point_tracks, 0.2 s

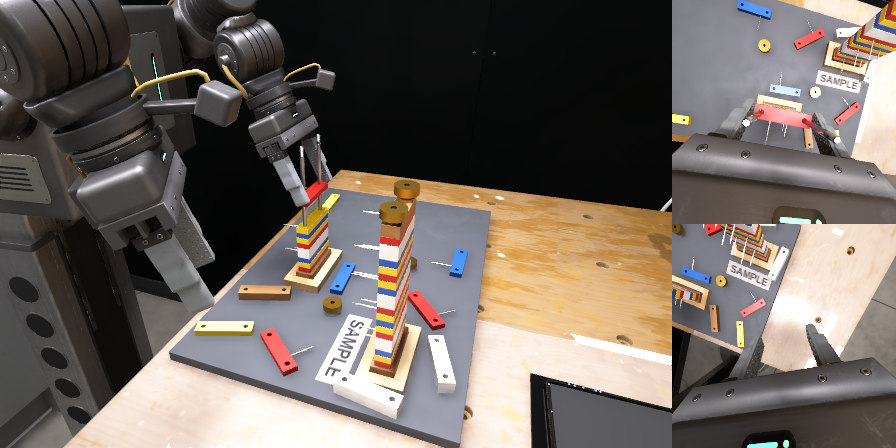R -122 44 380, 30 80 52, 24 46 -85, 60. L -36 -59 658, 41 86 30, -36 45 -82, 79. Base. Camera 436, -1 -88 -48
0: (122.4, 151.7, 0.318)
1: (198.8, 249.2, 0.414)
2: (195.6, 299.8, 0.346)
10: (276.7, 110.8, 0.622)
11: (297.9, 197.5, 0.618)
12: (323.9, 172.9, 0.698)
base: (0.000, 0.000, 0.000)

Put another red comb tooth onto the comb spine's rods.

0: (122.4, 151.4, 0.318)
1: (198.7, 248.9, 0.414)
2: (195.5, 299.4, 0.346)
10: (277.8, 131.1, 0.637)
11: (300.1, 214.2, 0.637)
12: (322.7, 191.1, 0.709)
